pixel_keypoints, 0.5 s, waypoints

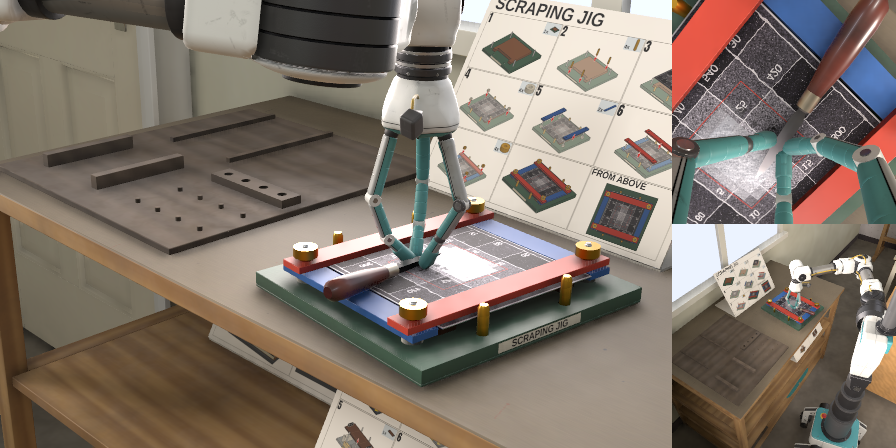R 87 35 1190, -2 94 34, -75 -23 61, 5, tips 0 -14 199, 2 4 198, -7 4 198. Base. Camera 508, 0 -93 -36

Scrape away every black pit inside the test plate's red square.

R610413467608576469598567470t500508498i495494497m505498498 B500500500
